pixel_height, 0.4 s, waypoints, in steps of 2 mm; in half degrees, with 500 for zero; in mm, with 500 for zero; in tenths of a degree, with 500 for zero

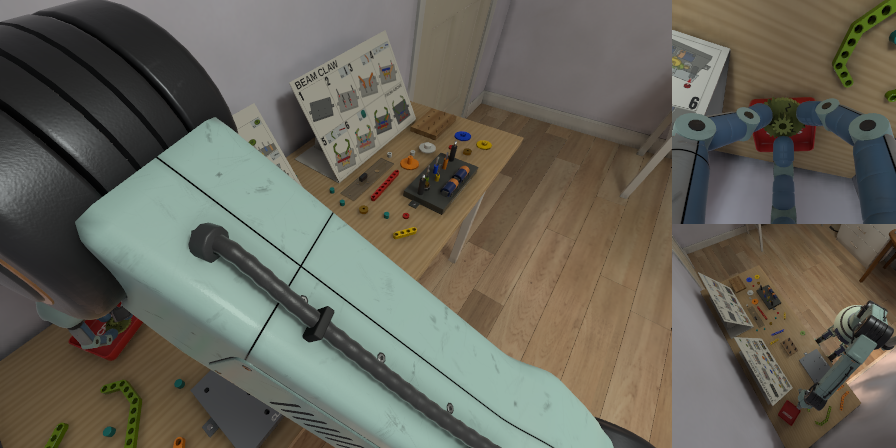R -421 501 227, -11 99 4, -78 -6 -63, 25, tips 0 -19 146, 18 10 146, -18 10 146. Base. Camera 1355, -5 76 65, 100 6 0

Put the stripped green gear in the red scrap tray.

R080314419502500506486t500511495i484492491m515492492 B500500500
